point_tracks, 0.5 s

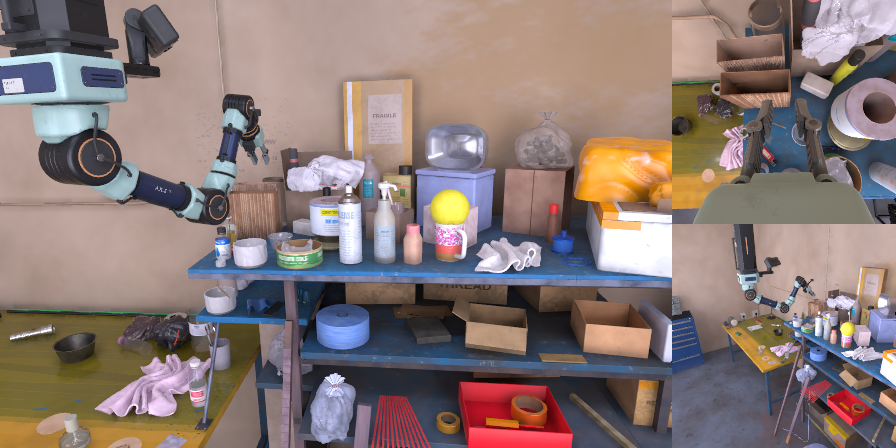R -250 -215 1481, 13 52 84, 99 0 -15, 28. Base. Camera 1703, -4 -97 -24
0: (249.0, 133.1, 1.380)
1: (252.5, 158.3, 1.485)
2: (266.6, 158.0, 1.478)
base: (0.000, 0.000, 0.000)

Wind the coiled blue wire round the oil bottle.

0: (249.1, 133.1, 1.380)
1: (252.5, 158.3, 1.485)
2: (266.6, 158.0, 1.478)
base: (0.009, -0.152, 0.000)
